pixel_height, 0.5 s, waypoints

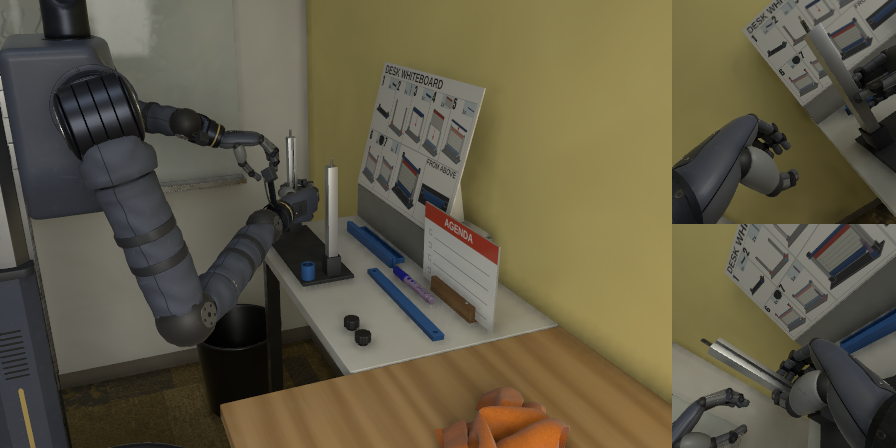R -98 447 1395, -28 -2 96, 96 0 28, 16, tips 14 31 124, 21 61 125, 4 62 125, -13 63 121, -28 59 110. L -177 450 1523, 44 89 12, -86 45 -24, 30, tips 15 -25 124, 21 -70 126, 4 -70 125, -13 -69 122, -27 -71 109. Camera 571, 0 36 93, 100 0 0

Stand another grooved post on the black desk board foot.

R293185124500500500515t501492500i501509500m500508500r500508500l500514500 L264170121500500500497t500499500i500502500m500502500r500501500l500501500
